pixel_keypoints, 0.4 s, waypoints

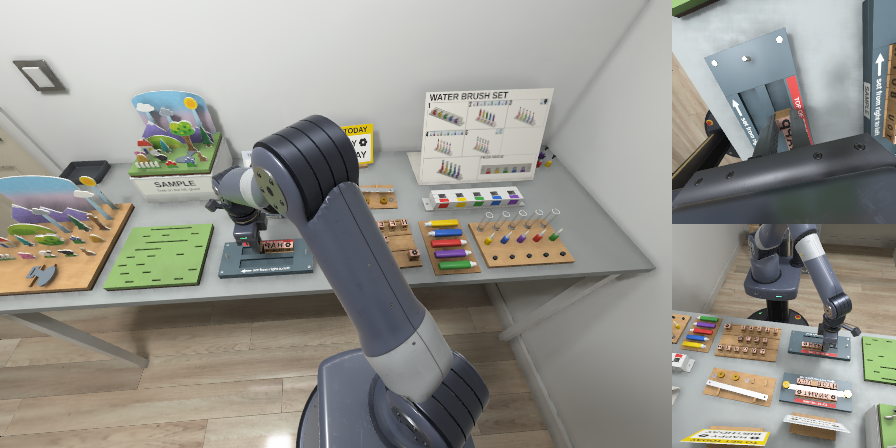R -221 55 763, 0 62 79, -6 -78 62, 19. Base. Camera 685, 0 -62 -78

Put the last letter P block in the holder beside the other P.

R412489510423534516423525501
